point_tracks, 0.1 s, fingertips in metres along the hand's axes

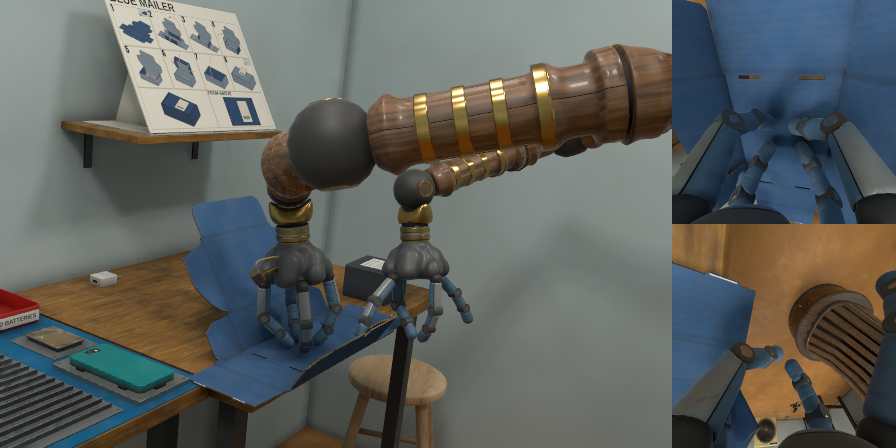R 160 214 1419, 2 100 1, 57 0 -82, 10, tips 0 -14 179, 140 0 161, 0 15 179, -136 0 163. L -64 207 1298, 6 98 18, -97 10 -21, 32, tips 0 22 178, 29 0 179, 1 -30 179, -33 3 178. Base. Camera 1309, 11 -97 -21
0: (414.8, 270.4, 1.417)
1: (411.0, 330.1, 1.431)
2: (421.1, 331.9, 1.406)
3 thumb: (0.000, -0.014, 0.179)
4 index: (0.140, 0.000, 0.161)
5 middle: (0.000, 0.015, 0.179)
6 ring: (-0.136, 0.000, 0.163)
10: (295.0, 272.9, 1.276)
11: (285.6, 339.0, 1.292)
12: (313.9, 335.2, 1.303)
13 thumb: (0.000, 0.022, 0.178)
14 index: (0.029, 0.000, 0.179)
15 middle: (0.001, -0.030, 0.179)
16 ring: (-0.033, 0.003, 0.178)
base: (0.000, 0.000, 0.000)

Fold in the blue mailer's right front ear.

0: (414.1, 267.1, 1.426)
1: (410.3, 326.5, 1.440)
2: (420.1, 328.2, 1.415)
4 index: (0.140, 0.000, 0.160)
6 ring: (-0.143, -0.004, 0.159)
10: (295.4, 279.0, 1.276)
11: (280.4, 346.6, 1.289)
12: (322.5, 339.9, 1.305)
13 thumb: (0.000, 0.048, 0.185)
14 index: (0.030, 0.000, 0.179)
15 middle: (0.000, -0.031, 0.179)
16 ring: (-0.031, 0.000, 0.179)
